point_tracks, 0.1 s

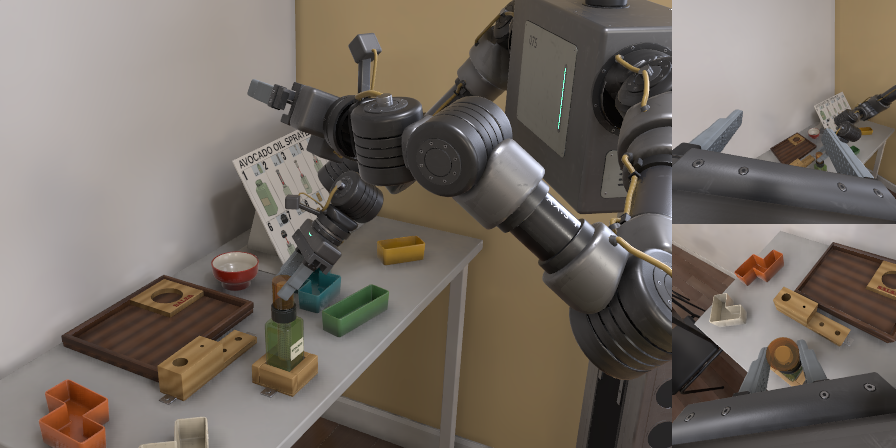R -96 112 1482, -63 76 13, -28 -38 88, 38. L -43 -144 1000, -47 -29 83, 82 22 54, 110. Camera 1646, 1 -91 -40
0: (323.9, 234.4, 1.467)
1: (285.4, 292.8, 1.457)
2: (278.1, 278.4, 1.507)
10: (346.9, 122.8, 0.900)
11: (342.7, 118.9, 1.035)
12: (252.4, 87.3, 0.965)

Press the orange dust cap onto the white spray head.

0: (324.5, 234.5, 1.466)
1: (283.5, 288.0, 1.473)
2: (281.0, 283.0, 1.491)
10: (347.8, 122.8, 0.900)
11: (343.5, 118.9, 1.035)
12: (253.2, 87.3, 0.965)
